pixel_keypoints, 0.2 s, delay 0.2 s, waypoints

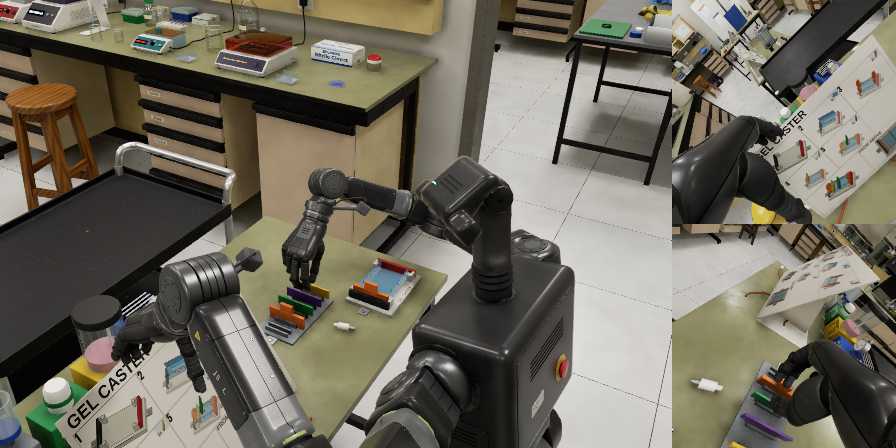R -61 128 1434, -1 87 49, -50 41 -76, 16, tips 15 31 124, 24 63 126, 6 63 125, -10 40 66, -21 40 59. L -231 197 895, -1 85 53, 80 32 -50, 96, tips 15 12 123, 21 -106 124, 4 -106 125, -13 -107 122, -28 -104 102. Base. Camera 975, 1 -85 -53

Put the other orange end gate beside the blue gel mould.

R448538498454599500443613497t500500500i500500500m500500500r500500500l500500500 L322608500363737500307683500 B500501500
